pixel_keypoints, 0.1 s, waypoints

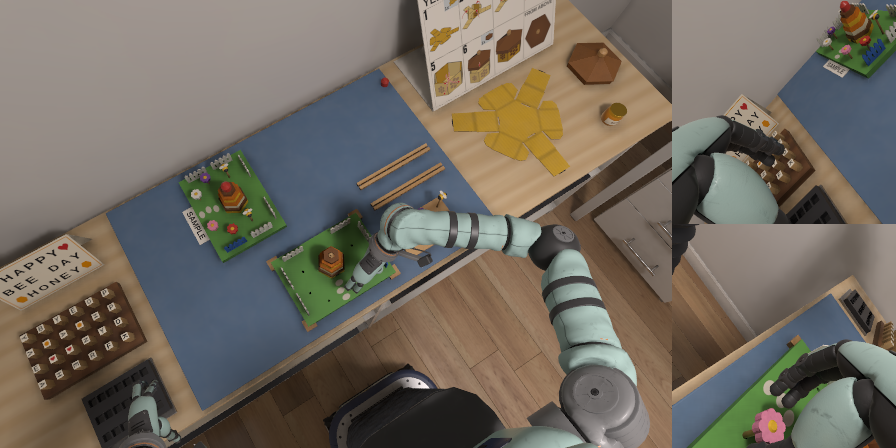R 64 123 1047, -1 29 96, -76 62 -19, 40, tips 13 13 105, 20 65 106, 6 65 106. L -292 317 787, 0 32 95, 53 80 -28, 81, tips 13 10 103, 18 -89 104, 3 -89 105. Base. Camera 1098, 0 -32 -95

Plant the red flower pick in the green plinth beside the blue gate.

R542535470550544472524566474t500499500i500501500m500500500 L299784500340819499316737500 B499499500
